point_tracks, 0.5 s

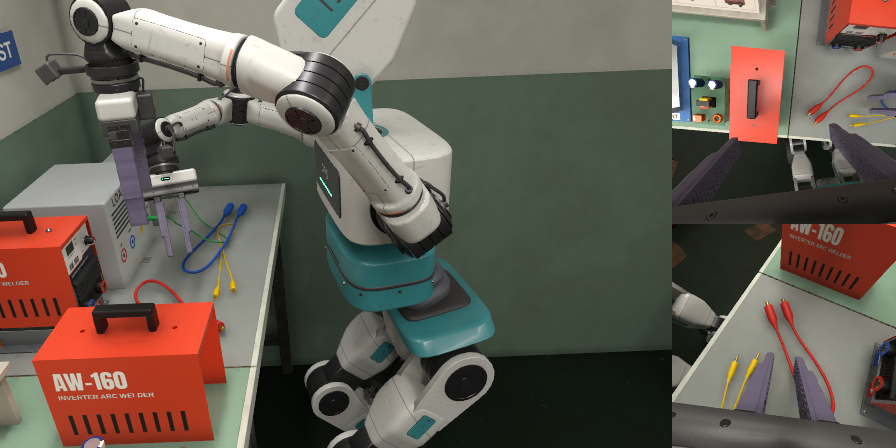R -336 55 1185, 21 97 -7, -95 19 -26, 29. L -298 -40 842, 3 89 46, -25 -43 86, 128. Base. Camera 1484, -4 -89 -46
0: (167.9, 194.1, 1.193)
1: (190.1, 246.1, 1.191)
2: (166.8, 250.7, 1.178)
10: (123.2, 120.0, 0.787)
11: (142.1, 178.9, 0.906)
12: (137.0, 217.2, 0.778)
base: (0.000, 0.000, 0.000)

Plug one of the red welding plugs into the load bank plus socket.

0: (158.7, 211.4, 1.128)
1: (195.8, 258.9, 1.145)
2: (173.8, 269.0, 1.113)
10: (123.2, 120.1, 0.787)
11: (142.0, 179.0, 0.906)
12: (137.0, 217.4, 0.778)
